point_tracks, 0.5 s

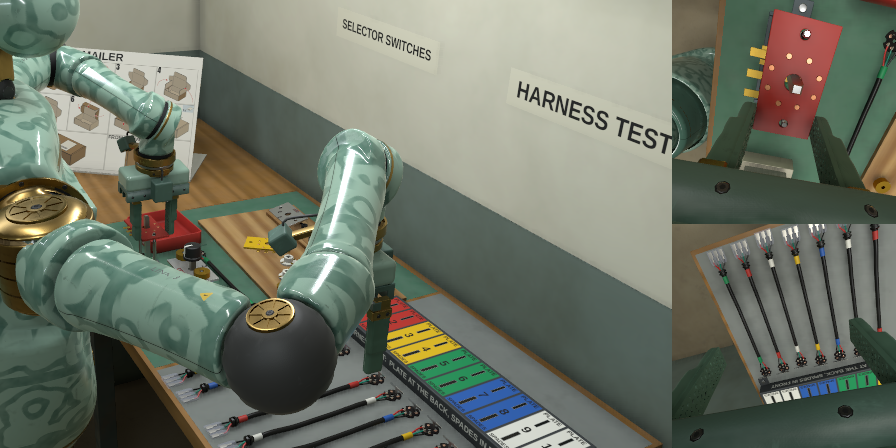R 12 132 997, -6 91 42, -48 -39 78, 110. L -322 9 1487, -12 87 48, 84 -17 51, 49. Base. Camera 764, 6 -91 -41
0: (353.0, 243.2, 0.947)
1: (374.1, 363.3, 0.946)
2: (319.7, 308.5, 1.048)
10: (153.4, 167.1, 1.429)
11: (170.8, 225.0, 1.505)
12: (133.3, 231.7, 1.470)
base: (0.000, 0.000, 0.000)

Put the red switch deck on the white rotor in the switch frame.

0: (352.9, 243.2, 0.947)
1: (374.0, 363.3, 0.946)
2: (319.6, 308.5, 1.047)
10: (153.0, 173.4, 1.434)
11: (167.2, 231.5, 1.506)
12: (136.0, 237.1, 1.477)
